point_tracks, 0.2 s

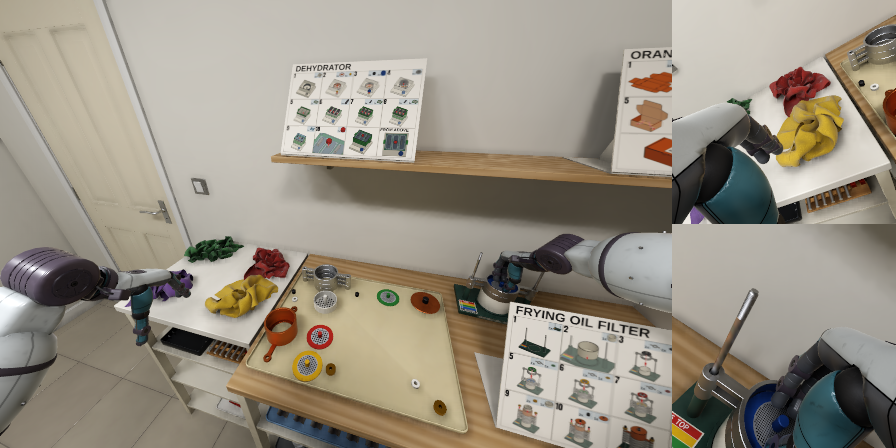R 595 206 797, 0 86 52, 23 -50 83, 29, tips 21 31 153, 34 81 155, 9 80 154. L -443 229 580, 0 88 47, -7 47 -88, 119, tips 21 14 152, 30 -130 154, 6 -130 154. Base. Camera 684, 0 -88 -47
0: (516.4, 254.6, 0.734)
1: (505.1, 286.1, 0.776)
2: (499.7, 276.2, 0.817)
3: (0.021, 0.031, 0.153)
4: (0.034, 0.081, 0.155)
5: (0.009, 0.080, 0.154)
10: (145.6, 275.6, 0.523)
11: (141.4, 336.0, 0.518)
12: (181.9, 291.7, 0.641)
13: (0.021, 0.014, 0.152)
14: (0.030, -0.130, 0.154)
15: (0.006, -0.130, 0.154)
base: (0.000, 0.000, 0.000)

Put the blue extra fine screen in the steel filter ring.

0: (518.9, 249.9, 0.722)
1: (507.4, 282.4, 0.763)
2: (501.5, 271.9, 0.806)
3: (0.021, 0.029, 0.153)
4: (0.034, 0.084, 0.155)
5: (0.009, 0.083, 0.154)
10: (145.9, 275.4, 0.524)
11: (141.7, 335.7, 0.519)
12: (182.1, 291.5, 0.641)
